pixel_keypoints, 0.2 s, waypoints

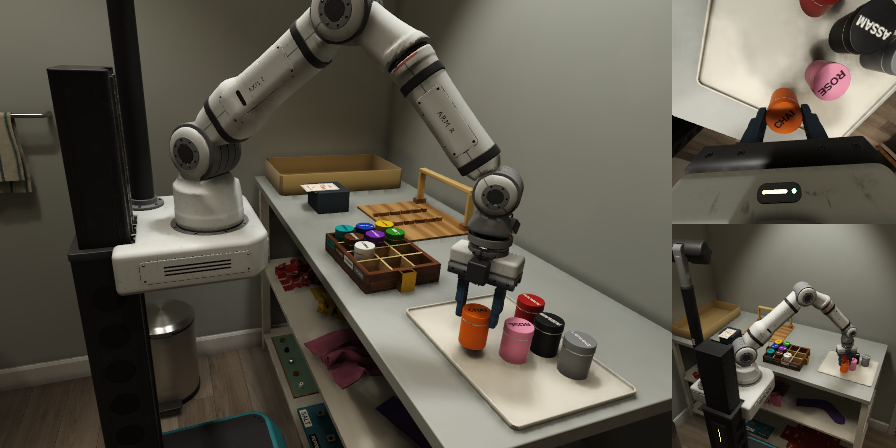R 246 157 780, -4 94 35, 80 24 -55, 48. Base. Camera 497, 4 -93 -36

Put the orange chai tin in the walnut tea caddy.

R644495511616582507651598513
